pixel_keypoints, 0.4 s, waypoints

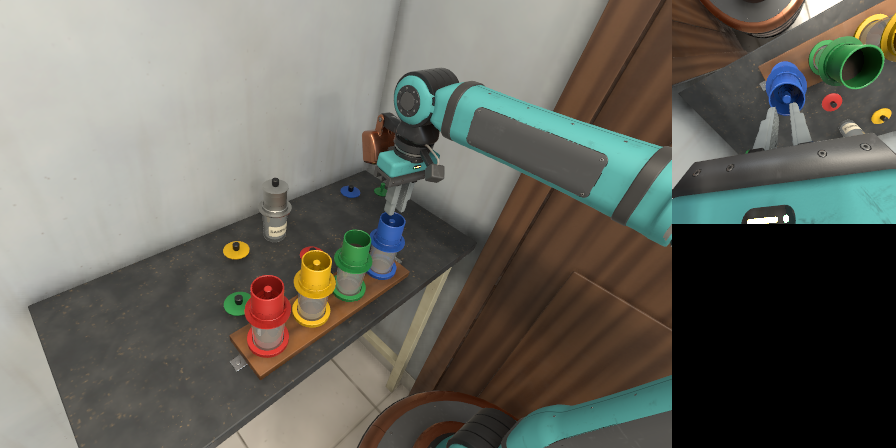R 119 -35 742, -12 76 64, -86 25 -46, 17. Camera 613, 12 -76 -63

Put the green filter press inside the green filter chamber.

R571374672561433666548437671
